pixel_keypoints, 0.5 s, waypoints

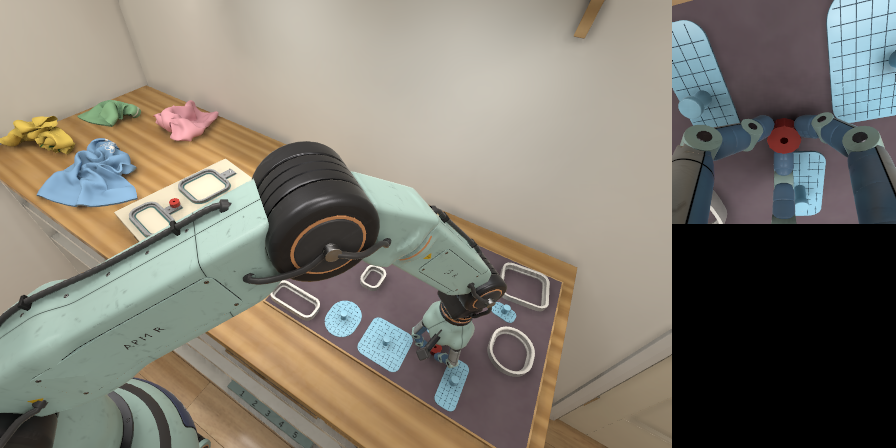R 211 262 735, -4 69 73, -27 -71 66, 21, tips 0 -18 146, 16 9 146, -17 10 146. Base. Camera 1551, 4 -69 -72

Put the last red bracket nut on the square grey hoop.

R623615429608672443602653432t500512494i485490491m515492492
